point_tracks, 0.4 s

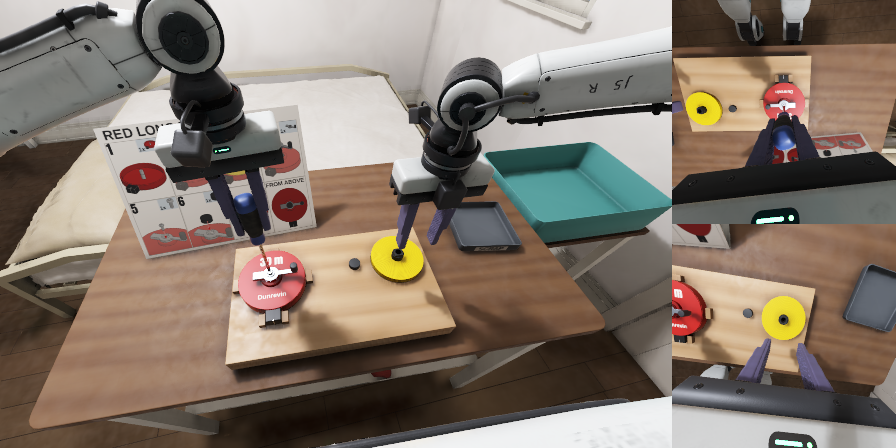R 148 26 500, 0 65 76, 99 -12 10, 48. L -131 -1 431, 0 64 77, -96 22 -18, 29. Base. Head -8 50. Camera 1349, 0 -64 -77
0: (434.3, 188.1, 0.408)
1: (398.1, 239.5, 0.496)
2: (434.1, 234.7, 0.503)
10: (228.6, 159.6, 0.339)
11: (235.4, 225.6, 0.427)
12: (267.0, 218.8, 0.436)
base: (0.000, 0.000, 0.000)
head: (-0.140, 0.872)

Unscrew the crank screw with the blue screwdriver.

0: (434.3, 188.0, 0.408)
1: (398.0, 239.5, 0.496)
2: (434.0, 234.7, 0.503)
10: (230.8, 163.6, 0.345)
11: (239.9, 224.9, 0.436)
12: (265.8, 224.3, 0.437)
